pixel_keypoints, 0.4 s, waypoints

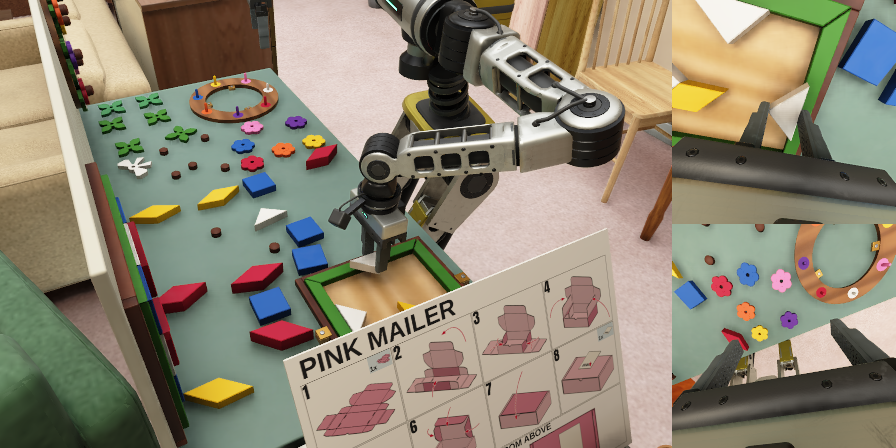R -174 -440 1245, 0 76 65, -26 -63 73, 110. L 68 58 958, -1 76 65, -45 -58 68, 36. Base. Camera 731, 0 -76 -65

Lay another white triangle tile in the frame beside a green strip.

L541475509534549496540559521 B500500500
